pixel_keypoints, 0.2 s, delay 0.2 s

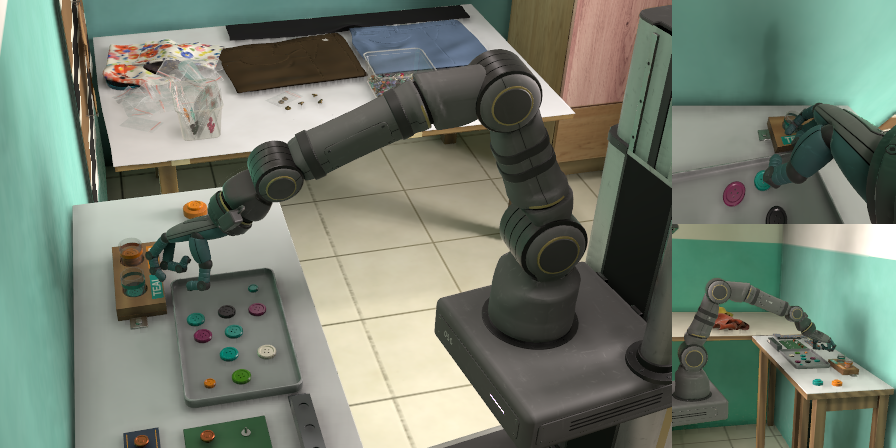R -219 86 1272, -21 96 16, -89 -26 36, 22, tips 14 16 91, 14 63 92, 5 36 61. Base. Camera 847, 0 -82 -57

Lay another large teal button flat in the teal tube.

R418517482407650484385634486t500500500i500500500m500500502
